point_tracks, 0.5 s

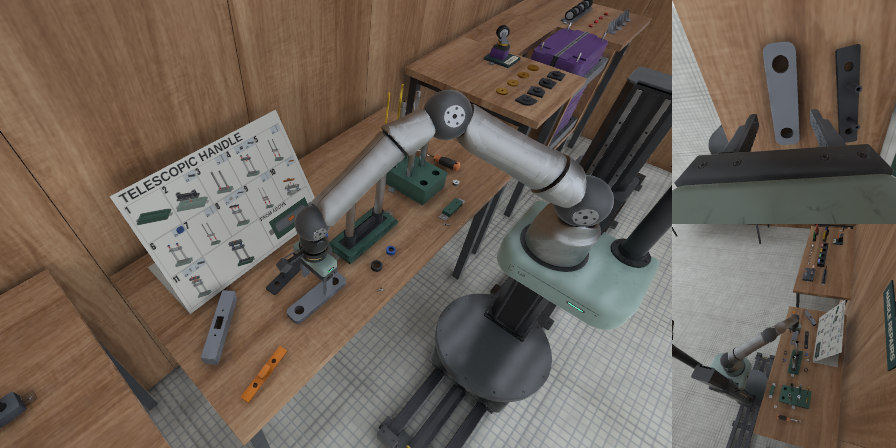R -51 149 1040, 0 67 74, -70 -52 48, 70. Base. Camera 1633, 0 -67 -74
0: (313.4, 251.6, 0.951)
1: (327.5, 290.7, 1.018)
2: (303.9, 270.1, 1.062)
base: (0.000, 0.000, 0.000)

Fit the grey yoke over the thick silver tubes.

0: (313.8, 254.5, 0.961)
1: (327.6, 293.1, 1.028)
2: (304.2, 272.6, 1.071)
